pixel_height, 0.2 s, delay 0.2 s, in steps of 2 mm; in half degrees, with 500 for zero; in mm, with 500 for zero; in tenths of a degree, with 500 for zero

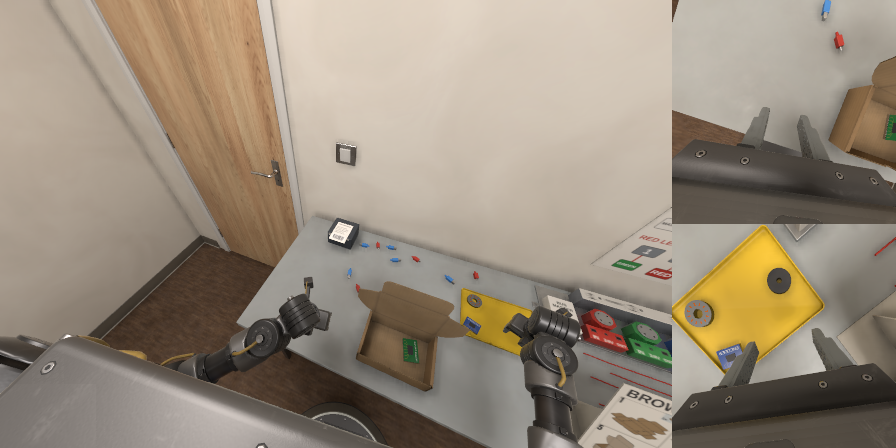R 575 746 229, 30 94 15, 65 -9 -76, 75. L -63 696 281, 9 93 36, 97 1 -25, 40. Base. Camera 1642, 0 71 70, 100 0 0

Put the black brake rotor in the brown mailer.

R533322444501518517500 L315316473 B500500500
